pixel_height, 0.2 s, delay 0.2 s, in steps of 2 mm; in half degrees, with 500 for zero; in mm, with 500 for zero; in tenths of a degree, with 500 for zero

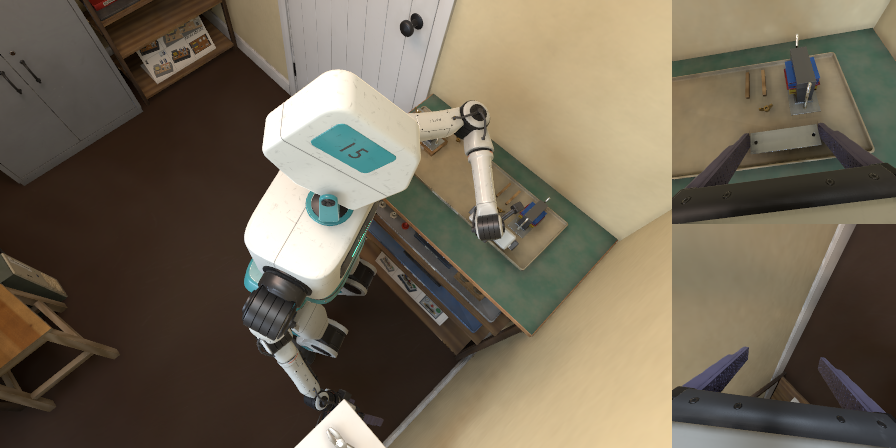R 103 1627 11, 62 77 -15, -65 61 44, 128. L 495 1216 529, 40 84 36, 67 0 -75, 124. Base. Camera 2038, 0 91 41, 100 0 0

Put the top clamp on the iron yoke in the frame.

R364411206 L500221433500502500490 B500500500
